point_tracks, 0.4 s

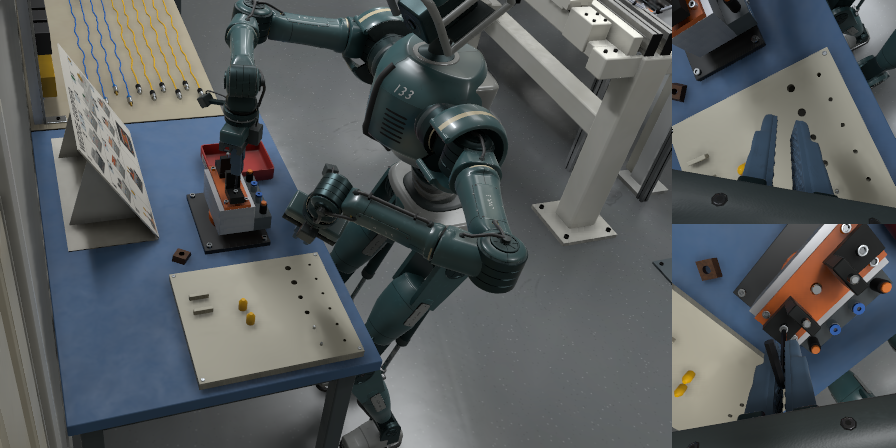R -208 -119 1602, -13 75 64, 24 -60 76, 5. L -65 23 1503, -28 35 89, 86 50 8, 14. Base. Camera 1155, 13 -75 -65
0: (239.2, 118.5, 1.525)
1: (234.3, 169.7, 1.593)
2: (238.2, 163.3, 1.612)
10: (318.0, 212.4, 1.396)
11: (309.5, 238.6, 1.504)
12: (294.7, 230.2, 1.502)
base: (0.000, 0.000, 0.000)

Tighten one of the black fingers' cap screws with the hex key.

0: (238.9, 118.6, 1.525)
1: (238.7, 169.0, 1.597)
2: (233.4, 164.0, 1.608)
10: (318.0, 212.5, 1.396)
11: (309.5, 238.7, 1.504)
12: (294.7, 230.2, 1.502)
